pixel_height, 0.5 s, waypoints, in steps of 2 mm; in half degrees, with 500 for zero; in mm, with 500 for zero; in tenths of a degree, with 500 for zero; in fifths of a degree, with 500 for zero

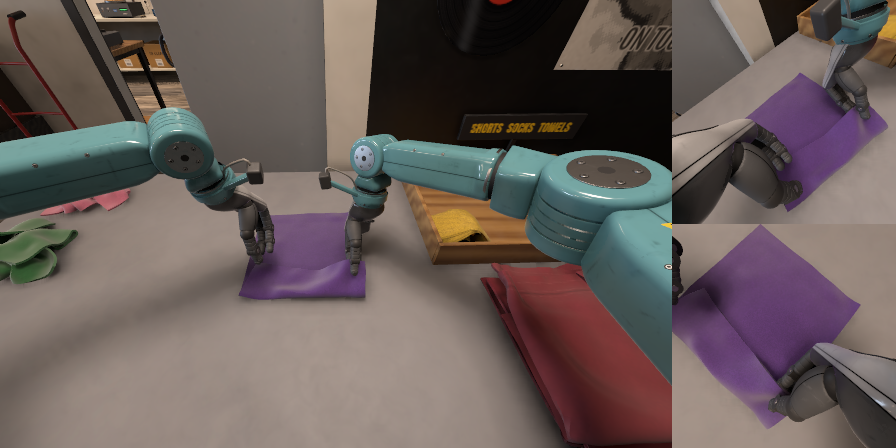R 35 423 326, -6 64 -77, -6 77 64, 0, tips 15 35 125, 21 48 125, 5 49 127. L -134 362 316, 18 89 -43, -8 -42 -90, 27, tips 15 -26 124, 21 -68 125, 4 -67 125. Base. Head 0 43. Camera 1280, 0 68 73, 100 0 0

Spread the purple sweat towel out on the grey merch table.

R352265428500500500500t504534483i497479489m500487492 L261251459500500500499t500500500i500500500m500499500
